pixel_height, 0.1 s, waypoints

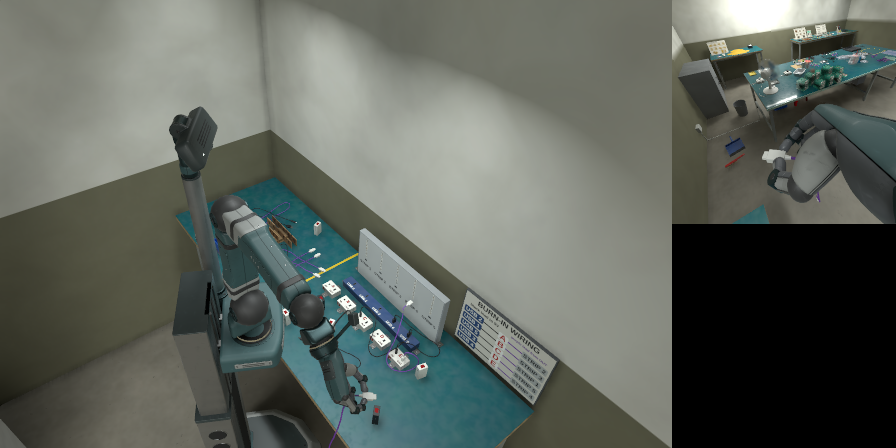R 78 975 552, 67 74 -1, -16 14 -98, 5, tips 17 31 108, 18 57 111, 6 45 61. Base. Camera 1617, 1 65 76, 100 -1 0

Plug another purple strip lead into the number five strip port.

R365397642500499500495t499512492i504480485m500499501 B497500506
